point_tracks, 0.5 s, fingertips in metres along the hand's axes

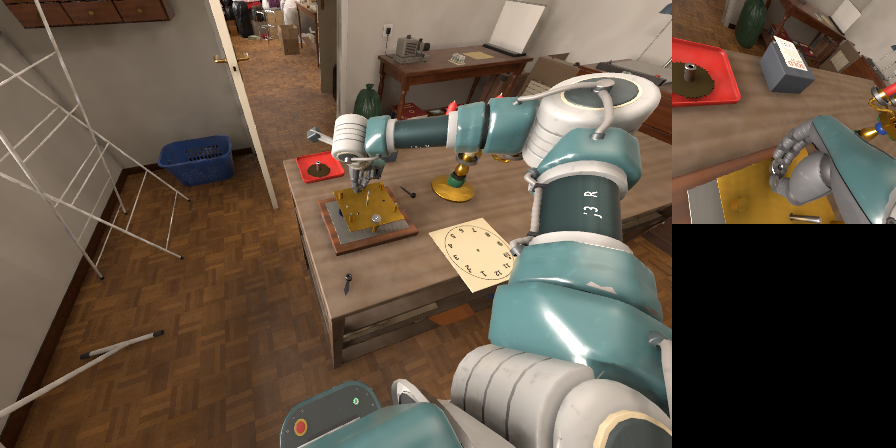R 68 -111 645, 0 64 76, 51 -66 56, 18, tips 15 29 124, 24 61 125, 6 62 125, -10 41 57, -22 42 52. Base. Head -20 50. Camera 1356, 0 -64 -77
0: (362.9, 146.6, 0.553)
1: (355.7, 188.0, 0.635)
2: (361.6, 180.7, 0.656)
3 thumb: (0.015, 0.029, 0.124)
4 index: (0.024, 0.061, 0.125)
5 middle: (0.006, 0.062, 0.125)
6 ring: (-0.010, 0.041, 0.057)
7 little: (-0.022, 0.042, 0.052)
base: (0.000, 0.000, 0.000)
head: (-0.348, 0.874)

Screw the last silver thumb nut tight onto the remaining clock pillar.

0: (363.2, 146.5, 0.553)
1: (355.4, 184.2, 0.645)
2: (363.1, 184.2, 0.645)
3 thumb: (0.016, 0.037, 0.123)
4 index: (0.023, 0.056, 0.124)
5 middle: (0.006, 0.058, 0.124)
6 ring: (-0.010, 0.042, 0.057)
7 little: (-0.021, 0.041, 0.051)
